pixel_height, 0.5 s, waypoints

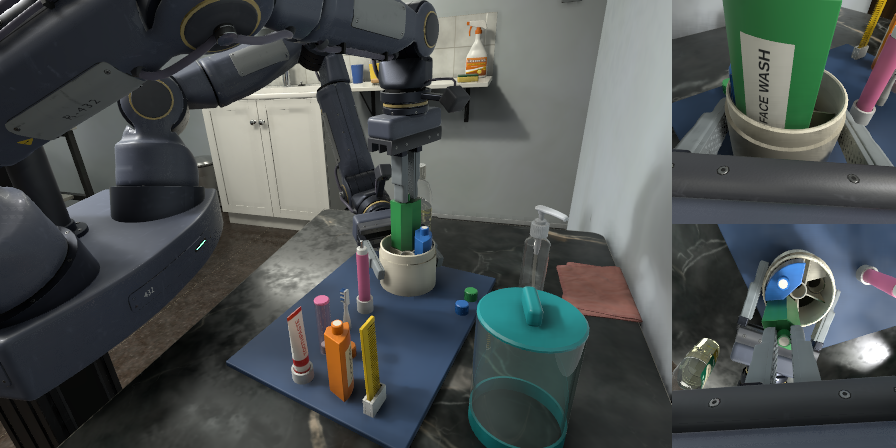R 92 212 580, 0 100 1, -76 1 -65, 12. L 91 323 551, 26 26 -93, -96 0 -26, 89. Base. Camera 365, -3 41 91, 100 8 0

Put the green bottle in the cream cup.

R405196145499500500495 L407263043500500500492 B500500500
